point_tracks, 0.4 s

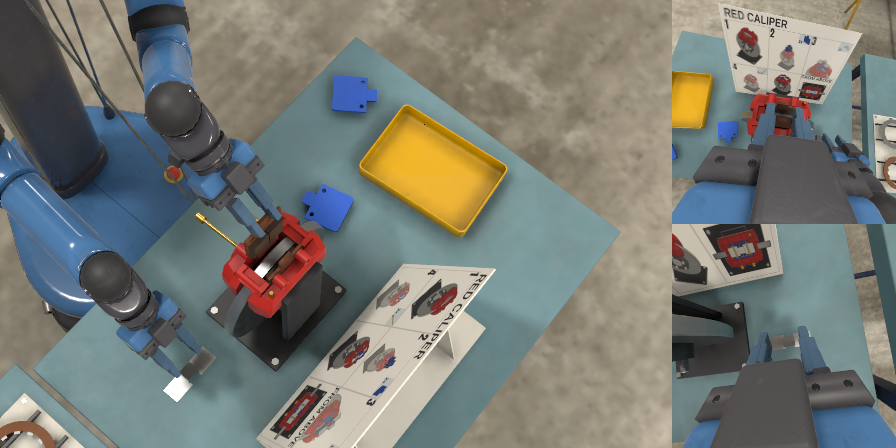R -256 222 1611, 41 64 65, -63 71 -30, 40. L -109 -6 1439, 51 68 52, -65 70 -29, 26. Base. Camera 1716, 4 -36 -93
0: (142.0, 315.1, 1.533)
1: (193.5, 343.0, 1.620)
2: (168.8, 370.5, 1.602)
10: (215.3, 161.3, 1.377)
11: (251.5, 230.0, 1.432)
12: (272.2, 208.4, 1.445)
base: (0.000, 0.000, 0.000)

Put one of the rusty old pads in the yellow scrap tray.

0: (142.0, 314.9, 1.533)
1: (193.5, 342.9, 1.620)
2: (168.8, 370.3, 1.602)
10: (241.1, 137.3, 1.358)
11: (278.5, 201.5, 1.423)
12: (289.3, 193.3, 1.425)
